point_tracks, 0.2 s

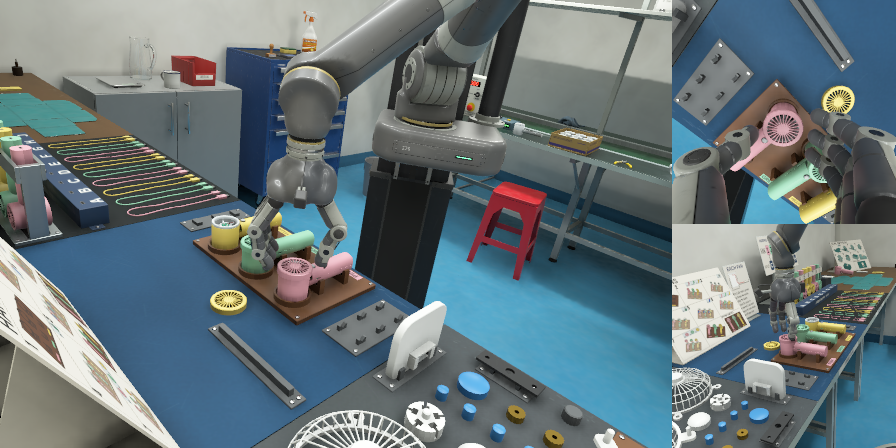R -70 49 833, -12 90 42, -99 -12 -3, 66, tips 0 -46 176, 30 43 178, 0 43 178, -30 43 178. Base. Camera 502, 12 -90 -42
0: (300.8, 186.7, 0.782)
1: (319.3, 254.1, 0.834)
2: (269.9, 248.3, 0.831)
3: (0.000, -0.046, 0.176)
4: (0.030, 0.043, 0.178)
5: (0.000, 0.043, 0.178)
6: (-0.030, 0.043, 0.178)
base: (0.000, 0.000, 0.000)

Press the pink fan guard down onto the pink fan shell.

0: (300.3, 185.2, 0.782)
1: (318.6, 253.0, 0.833)
2: (269.4, 247.1, 0.831)
